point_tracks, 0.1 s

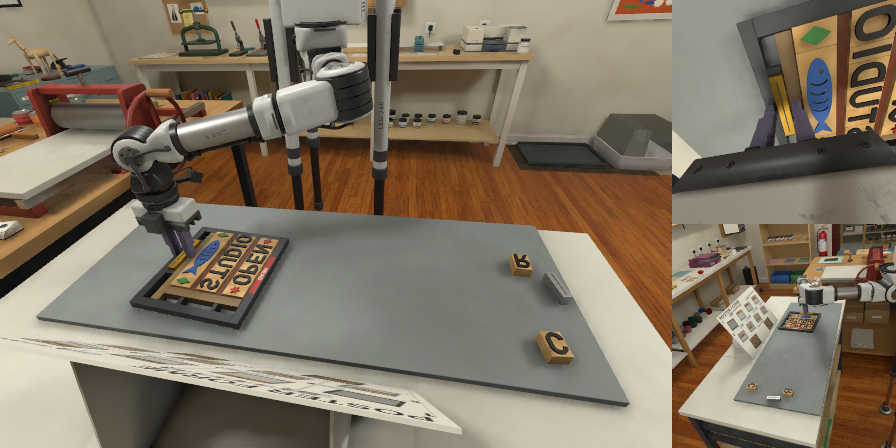R -321 55 665, 5 81 59, 97 11 -23, 23. Base. Camera 469, -4 -81 -59
0: (161.1, 200.5, 0.595)
1: (173.3, 247.8, 0.670)
2: (191.1, 250.5, 0.660)
base: (0.000, 0.000, 0.000)

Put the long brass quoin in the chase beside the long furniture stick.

0: (160.9, 199.5, 0.594)
1: (171.9, 246.8, 0.670)
2: (192.5, 249.9, 0.658)
